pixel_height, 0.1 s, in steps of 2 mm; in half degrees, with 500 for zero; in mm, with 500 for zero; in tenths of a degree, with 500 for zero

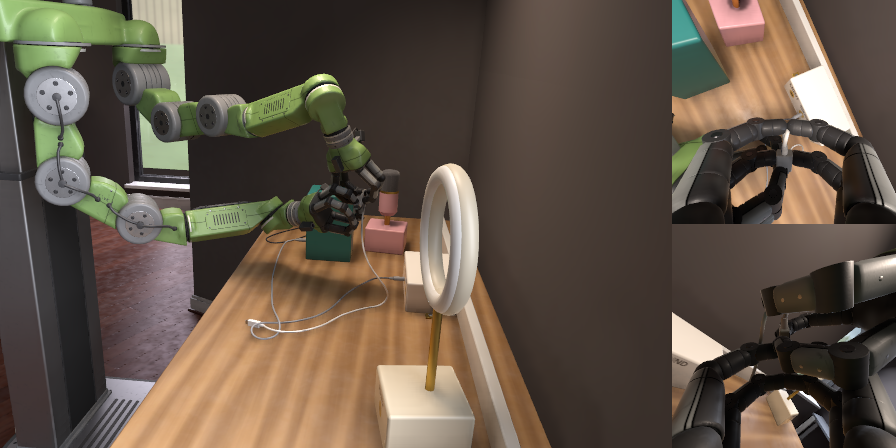R 60 330 1143, 80 -24 -54, -48 -81 -35, 5, tips 19 -9 130, 18 11 131, -18 5 130, -18 -5 131. L 78 319 1187, 40 90 20, 81 -24 -53, 0, tips 19 9 130, 18 -5 131, -18 -13 130, -18 15 130. Base. Camera 1292, 1 30 95, 100 -4 0

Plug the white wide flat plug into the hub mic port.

R357209481500500500496t500499500i500500501m500499500r500501500 L364199487500500500501t500489493i500517488m500516491r500484491 B500500500
